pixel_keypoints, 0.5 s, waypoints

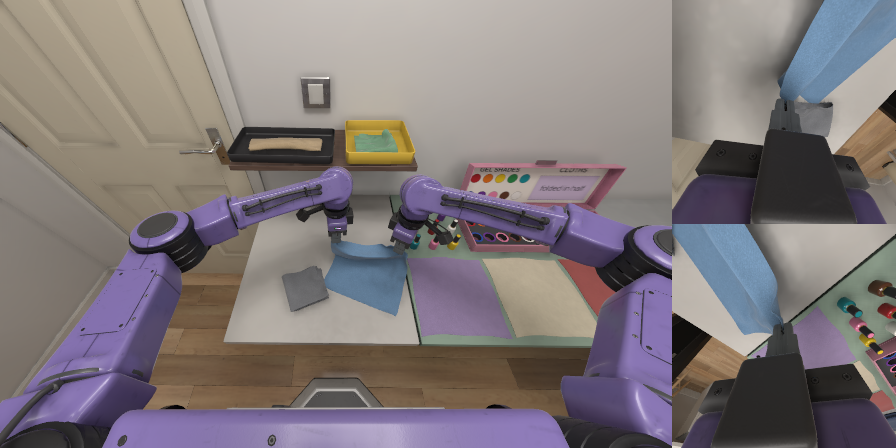R 182 70 641, 0 64 77, 54 -65 54, 3. L -1 42 677, 0 63 77, 11 77 -63, 2. Base. Head 0 50. Camera 679, 0 -64 -77

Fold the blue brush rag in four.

R579474436567524447567518443 L493473391494522410494516403 B500500500
